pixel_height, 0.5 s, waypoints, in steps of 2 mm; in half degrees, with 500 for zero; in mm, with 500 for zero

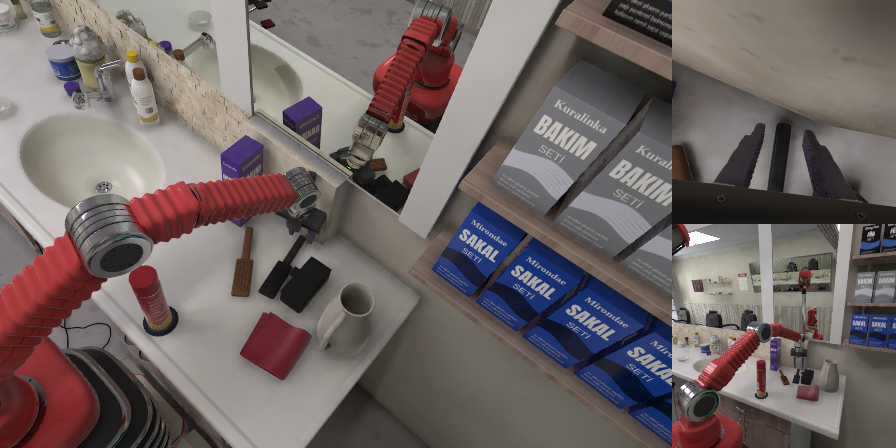R 62 962 702, 10 97 23, 91 0 -41, 50. Camera 1853, 13 78 61, 99 -17 0

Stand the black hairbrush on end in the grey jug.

R301238433500500499460
